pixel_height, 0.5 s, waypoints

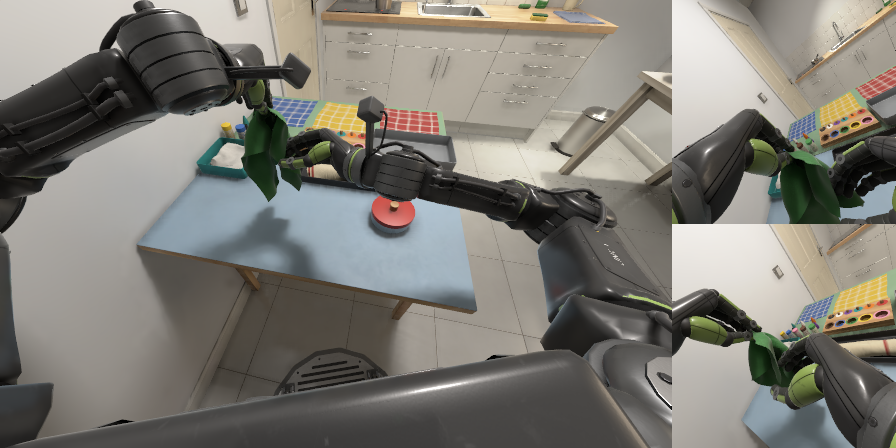R -94 263 372, -96 27 2, 2 0 100, 30, tips 15 24 125, 21 70 126, 4 69 126, -12 70 122, -28 72 109. L -131 192 425, -1 87 50, 1 50 -87, 0, tips 12 -40 124, 21 -50 125, 2 -50 125, -13 -47 121, -28 -49 109. Base. Camera 517, 0 79 61, 100 0 0

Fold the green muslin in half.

R284155252500509509501t500500500i500500500m500500500r500500500l500500500 L264104325500500500500t508462479i497522489m502510495r500500501l500499500 B500500500
